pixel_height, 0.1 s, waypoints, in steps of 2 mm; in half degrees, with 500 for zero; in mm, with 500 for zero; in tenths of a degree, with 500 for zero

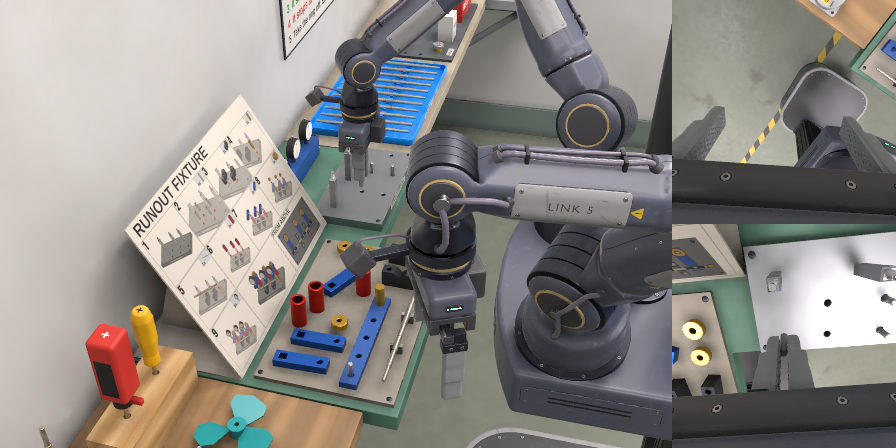R 10 873 1341, 0 100 -1, 31 1 95, 6. L 83 665 667, 0 100 0, -15 0 99, 110. Base. Camera 1775, -2 59 80, 100 4 0

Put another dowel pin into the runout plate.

R360166438500500500494 L436346555500501500500 B500500500
